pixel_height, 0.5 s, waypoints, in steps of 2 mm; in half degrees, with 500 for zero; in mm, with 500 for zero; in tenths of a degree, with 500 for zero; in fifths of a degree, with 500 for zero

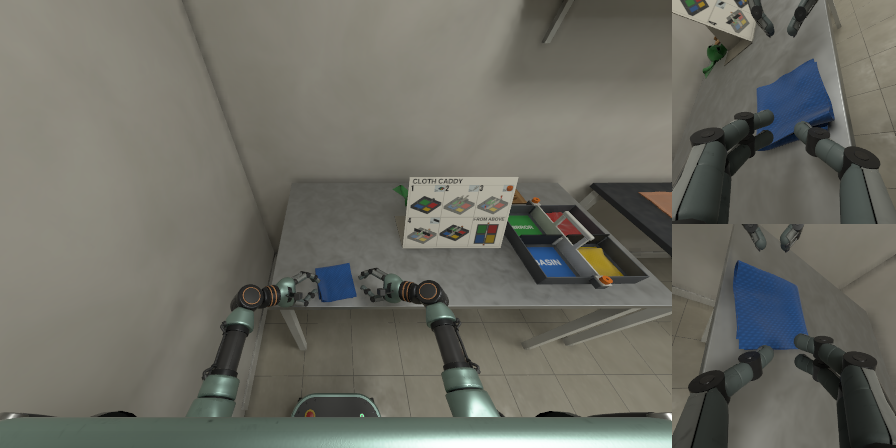R 99 721 362, -70 55 45, -1 -64 77, 20, tips 0 -19 145, 12 18 147, -12 18 147. L -76 722 349, 71 55 45, 0 64 -77, 20, tips 0 19 145, 12 -18 146, -12 -18 147. Base. Head 0 49. Camera 1595, 0 75 66, 100 0 0

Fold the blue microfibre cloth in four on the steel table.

R356276433486501499512t500494500i500506500m500506500 L317278433488503495512t500506500i500494500m500494500 B500500500
